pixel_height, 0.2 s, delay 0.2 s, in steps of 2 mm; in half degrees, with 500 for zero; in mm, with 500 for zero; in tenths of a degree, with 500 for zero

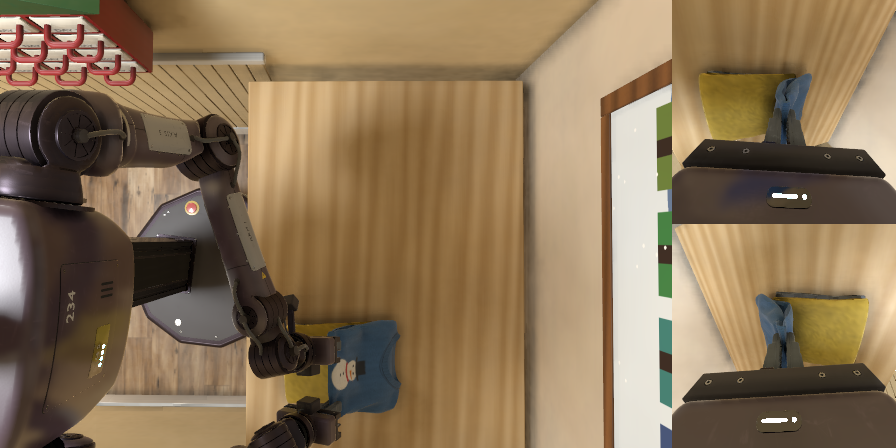R -31 1129 -330, 44 90 6, -90 44 1, 6. L -32 1128 -210, 45 89 -8, 90 -44 7, 7. Base. Camera 2092, -2 100 3, 100 2 0

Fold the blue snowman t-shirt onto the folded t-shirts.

R323404474501501497498 L323343474500501499498 B500500500
